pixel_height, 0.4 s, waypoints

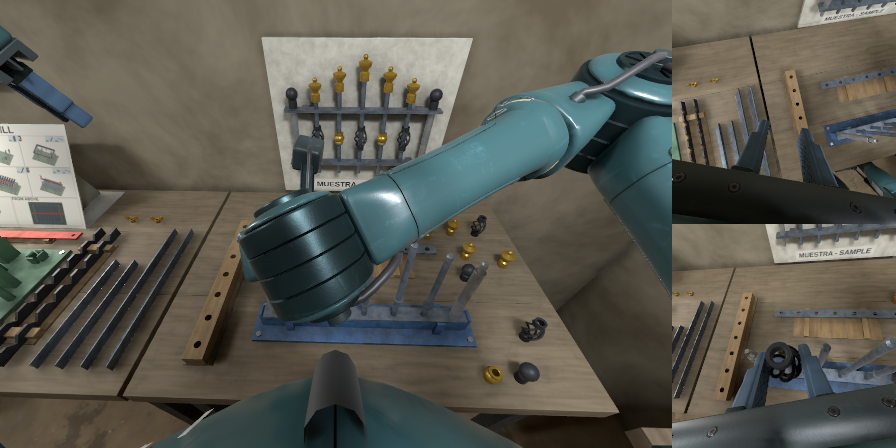R -51 264 245, -16 70 70, 97 -1 24, 33. L -376 138 375, 19 90 39, 90 0 -44, 33. Base. Head 0 43. Camera 561, 0 68 73, 100 0 0

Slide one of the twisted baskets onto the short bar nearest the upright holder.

R298241297500500500467 L069113422 B462501500
